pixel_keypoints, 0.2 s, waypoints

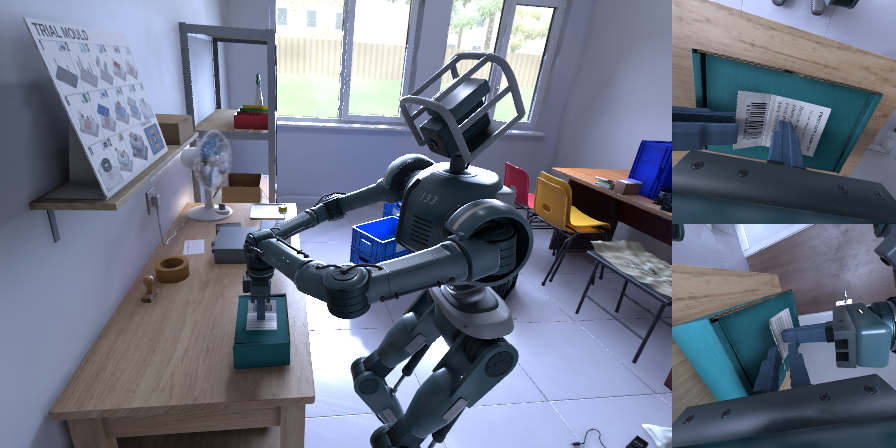R -206 200 1072, 10 70 -70, 9 -71 -70, 14. L -197 239 1019, -7 92 38, 16 39 -91, 0. Base. Camera 703, 6 -92 -38

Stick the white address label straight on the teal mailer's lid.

R427547517427602522425590517 L425577500425642496425632503 B500500500
